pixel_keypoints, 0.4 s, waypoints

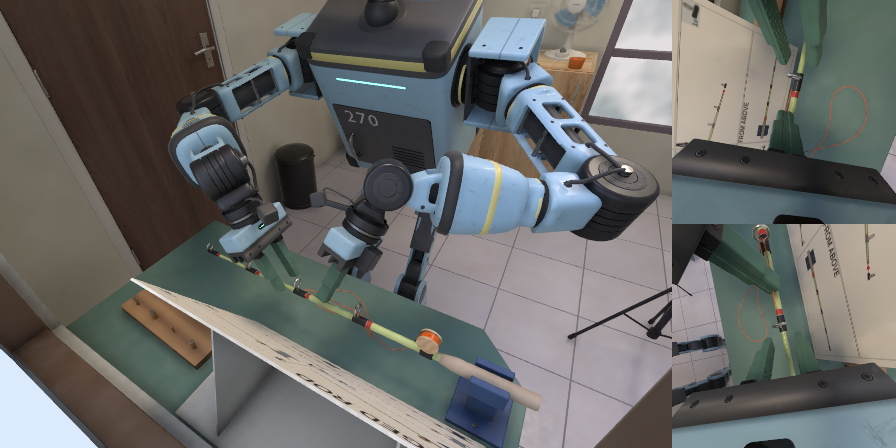R -90 94 628, 44 83 34, -53 54 -65, 29. L -18 115 591, -45 84 31, 49 -6 87, 0. Base. Camera 562, -5 -79 -61

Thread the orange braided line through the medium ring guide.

R414493500457565500440591500 L515506508 B500500500
